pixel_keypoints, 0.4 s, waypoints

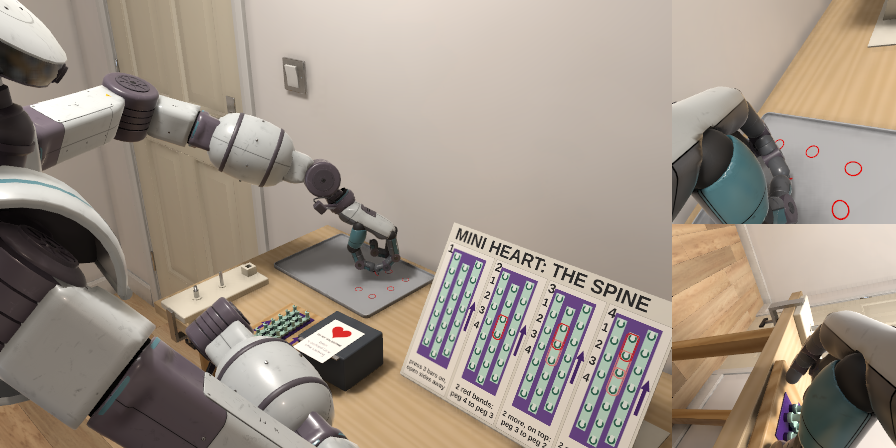R -181 245 1346, 45 43 78, -73 -33 60, 42, tips 12 16 151, 21 103 153, 9 54 93. L 93 109 1606, 5 94 33, -100 3 6, 0, tips 24 -48 133, 28 -63 135, 8 -55 81. Camera 832, -5 -90 -44

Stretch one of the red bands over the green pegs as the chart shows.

R373666507418705507399686505t512503501i503498500m500500500 L530487484528561485536560484t500497499i500502499m500500503
